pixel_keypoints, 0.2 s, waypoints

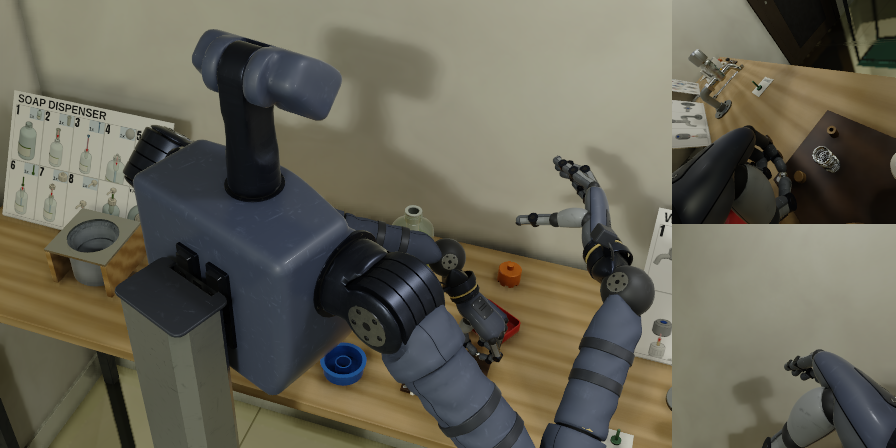R 324 -50 1394, -72 -29 63, 57 -77 29, 96, tips 15 -12 123, 21 106 124, 4 106 125, -13 107 122, -28 104 102. L 282 263 1758, 1 77 64, -77 -41 50, 1, tips 17 -35 106, 19 -56 108, 7 -45 65, -10 -41 58, -21 -41 52. Base. Camera 2201, -1 -77 -64

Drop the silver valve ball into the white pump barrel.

R773483500 L647621494637683493644688495t500496499i501503499m500500500r499499499l500500500 B500500500
